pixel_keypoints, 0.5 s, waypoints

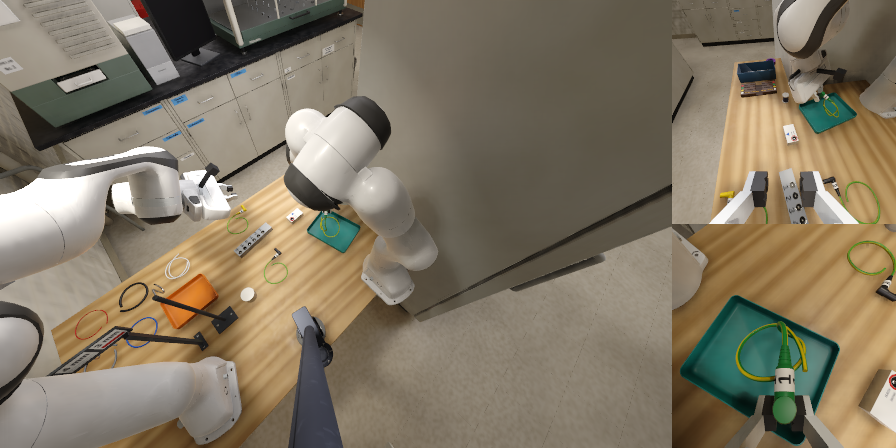R -39 -59 955, -5 91 41, -100 -7 4, 11. L -355 -107 757, 71 -15 69, 56 72 -42, 26. Camera 897, 0 -50 -86

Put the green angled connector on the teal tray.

R492453566492491565488491564 L354455500397458500392445500
